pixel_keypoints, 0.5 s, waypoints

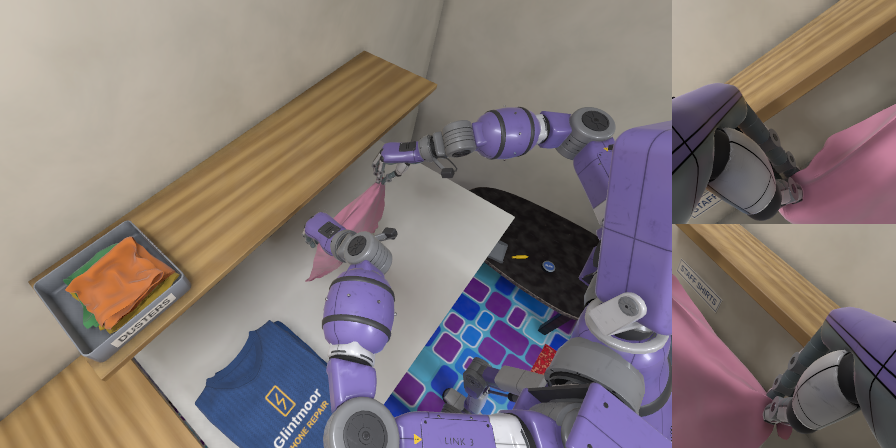R 122 -122 953, -32 51 80, -92 -35 -14, 0, tips 17 37 125, 21 51 126, 3 50 126, -13 47 122. L -35 33 852, -18 32 93, 67 74 -12, 0, tips 16 -35 124, 21 -49 125, 4 -46 125, -12 -47 121. Base. Camera 1826, 0 -56 -83

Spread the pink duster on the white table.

R563388510t504547473i496471484m502486492r500500500 L491497511485525510480515509t505458477i496527485m501512492r500500500 B500500500
